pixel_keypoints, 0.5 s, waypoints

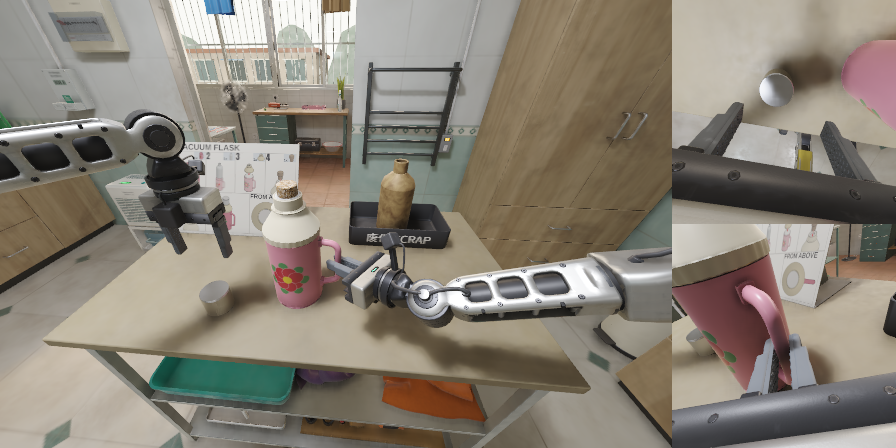R -1 84 490, -71 -19 68, 69 -40 61, 13. L -256 47 432, 0 84 55, 99 6 -10, 85. Base. Head 6 33. Camera 443, 0 -84 -55

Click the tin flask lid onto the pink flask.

R545586500495559508502552492 L361541669402606647358599644
